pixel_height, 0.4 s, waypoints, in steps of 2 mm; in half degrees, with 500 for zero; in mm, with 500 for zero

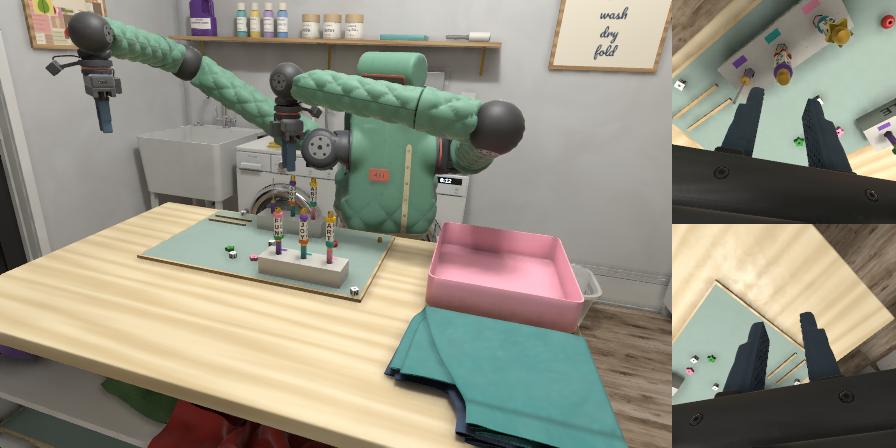R -552 172 1053, 0 100 0, -60 0 80, 28. L -116 265 1107, 0 100 0, 39 0 -92, 34. Camera 1322, 1 36 93, 100 -3 0

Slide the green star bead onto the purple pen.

R105126575 L271179513500444500500
